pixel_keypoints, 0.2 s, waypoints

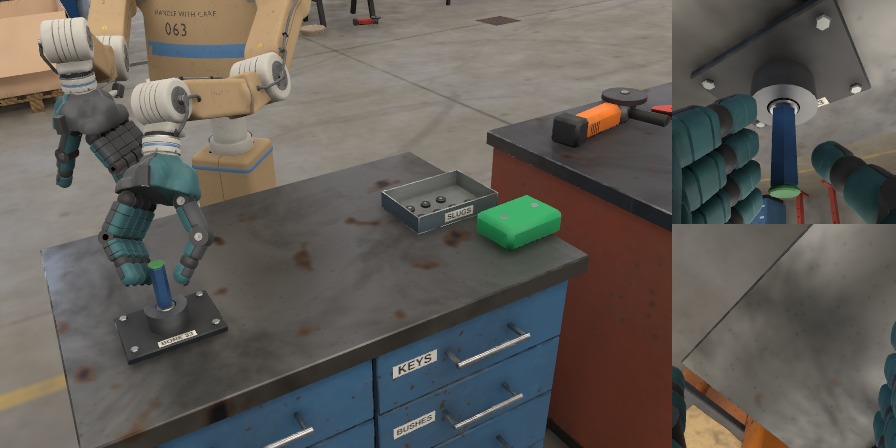R -447 -85 1206, 5 87 49, 95 10 -29, 156, tips 0 -96 181, 43 93 184, 14 93 184, -14 93 184, -43 93 184. L -277 70 984, 1 100 -7, 100 -1 -9, 42, tips 0 36 181, 43 -31 184, 14 -31 184, -14 -31 184, -43 -31 184. Camera 1514, -6 -87 -49

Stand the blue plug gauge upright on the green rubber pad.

R254345500231427500308439500 L325455499340568499308568498t500495500i500503500m500503500r500503500l500503500
